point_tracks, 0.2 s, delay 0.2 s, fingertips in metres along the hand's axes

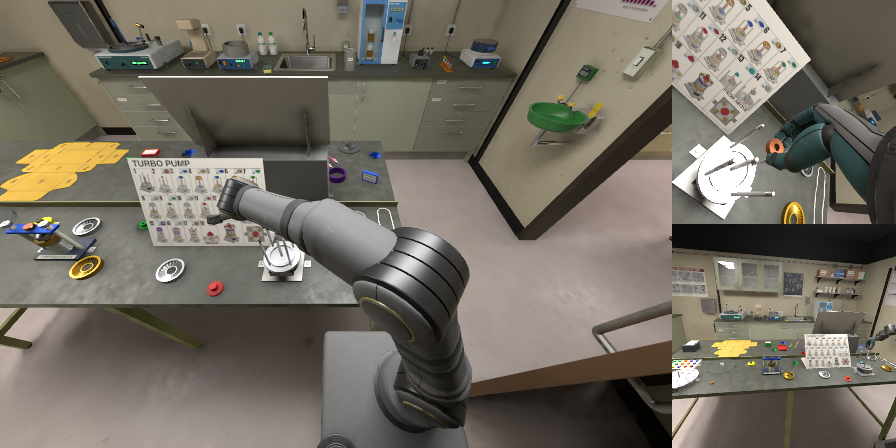R -183 -8 607, 0 63 78, -2 -78 63, 19, tips 13 22 105, 18 54 105, 4 53 105. Base. Head 0 50. Camera 688, 0 -64 -77
0: (255.3, 186.8, 0.514)
1: (266.3, 225.9, 0.595)
2: (268.7, 214.8, 0.619)
3 thumb: (0.013, 0.022, 0.105)
4 index: (0.018, 0.054, 0.105)
5 middle: (0.004, 0.053, 0.105)
base: (0.000, 0.000, 0.000)
head: (0.001, 0.872)

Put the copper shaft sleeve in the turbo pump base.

0: (260.3, 197.1, 0.537)
1: (270.4, 232.8, 0.619)
2: (272.3, 222.8, 0.642)
3 thumb: (0.013, 0.024, 0.105)
4 index: (0.017, 0.052, 0.105)
